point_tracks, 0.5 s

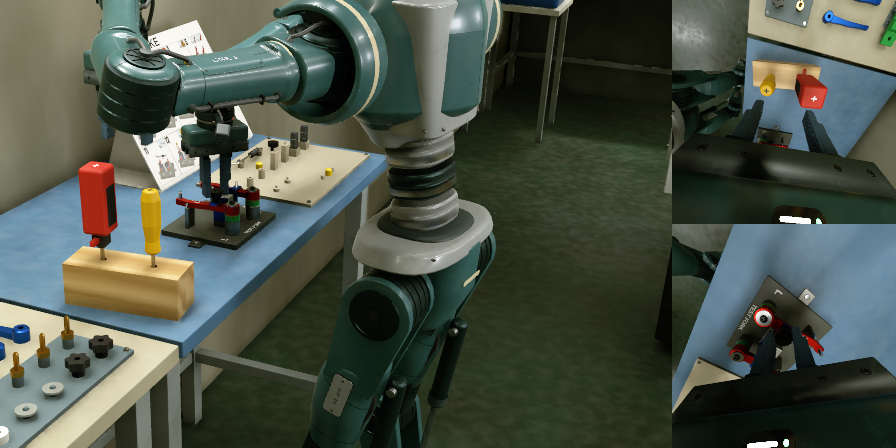R -219 -64 1795, -4 92 39, -88 15 -45, 23. L -310 -135 1470, -4 92 38, -93 -18 32, 56. Base. Camera 734, 4 -92 -39
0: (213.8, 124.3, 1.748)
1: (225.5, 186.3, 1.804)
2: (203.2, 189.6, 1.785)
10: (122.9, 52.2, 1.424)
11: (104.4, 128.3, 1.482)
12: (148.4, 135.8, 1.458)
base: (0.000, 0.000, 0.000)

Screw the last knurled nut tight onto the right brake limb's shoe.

0: (214.3, 118.0, 1.746)
1: (229.7, 179.6, 1.806)
2: (199.9, 184.0, 1.779)
10: (123.0, 52.0, 1.424)
11: (104.5, 128.1, 1.482)
12: (148.5, 135.6, 1.458)
